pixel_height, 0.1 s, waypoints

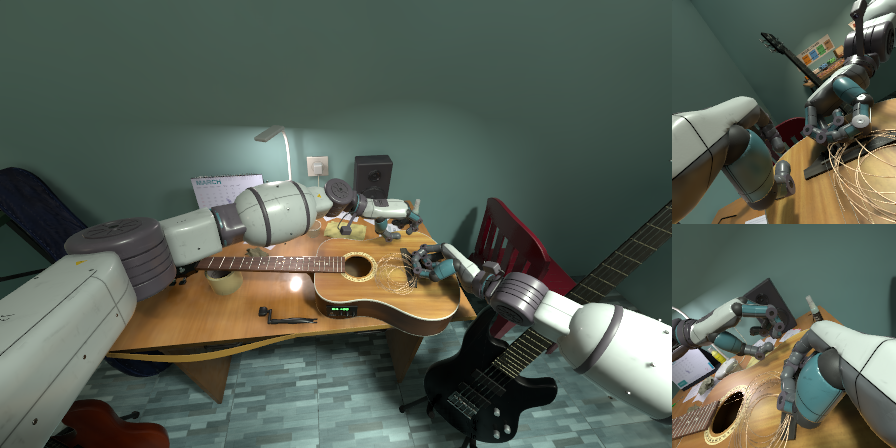R 213 531 456, -86 45 23, 27 3 96, 0, tips 23 51 131, 29 64 134, 9 55 79. L 207 506 548, 50 86 5, -86 50 -8, 5, tips 24 -40 133, 27 -76 135, 8 -54 93. Base. Head -6 40. Camera 636, 0 64 76, 100 0 0

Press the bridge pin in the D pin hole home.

R409265097500500500500t504517491i504483490m500500499 L403234130499500500499t500499499i500500500m500500500 B500500500 E496500
